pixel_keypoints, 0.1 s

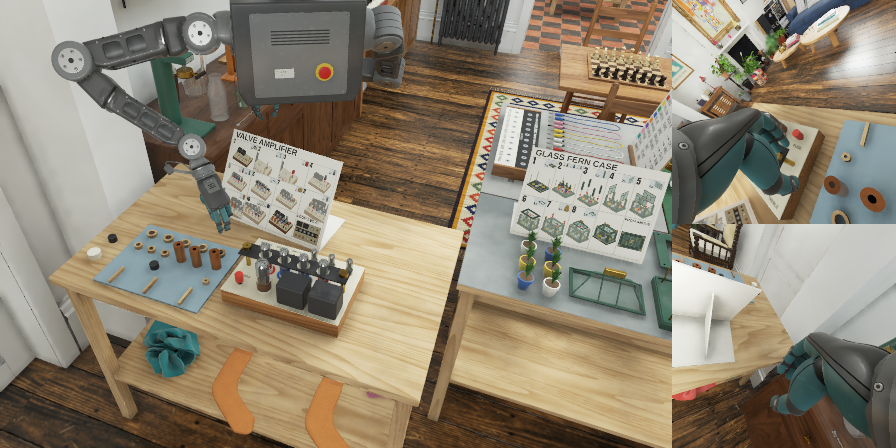R -256 -409 1878, -2 77 64, -94 20 -27, 34, tips 15 22 125, 24 72 126, 7 71 126, -10 40 66. L -338 -4 1441, 4 74 67, -57 -53 62, 45, tips 15 -17 124, 24 -77 125, 6 -77 125, -10 -40 66. Base. Camera 1936, 3 -77 -63

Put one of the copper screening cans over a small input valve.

R429290500438334500424337500t500499500i500500500m500500500r500500500 L369457518369496515381515513t500501500i500500500m500500500r500500500 B500500500
